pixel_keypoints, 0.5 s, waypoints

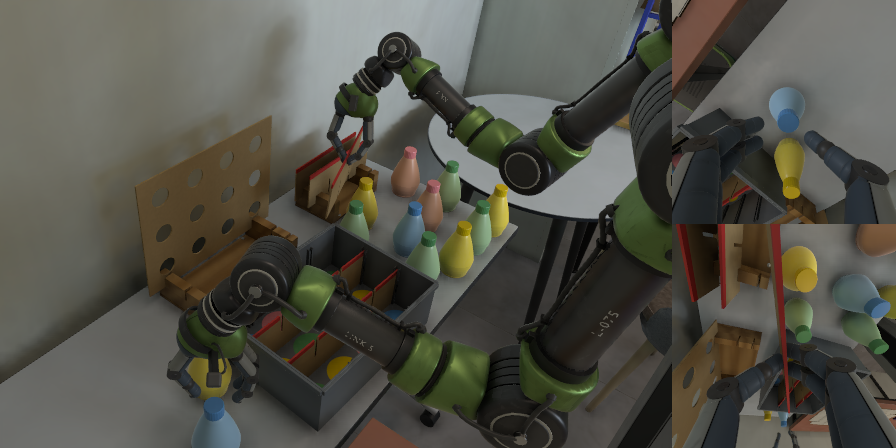R 25 -144 1296, -15 94 31, 97 21 -15, 0, tips 0 -7 144, 12 7 146, -12 7 146. L -171 235 870, -7 78 62, -99 0 -12, 44, tips 0 31 145, 12 -30 147, -12 -30 146. Base. Camera 898, 8 -78 -62

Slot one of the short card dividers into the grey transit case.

R480395345482490352492486360t500520490i500484492m500484492 L374663498355748497403746498t500500500i500500500m500500500 B500500500
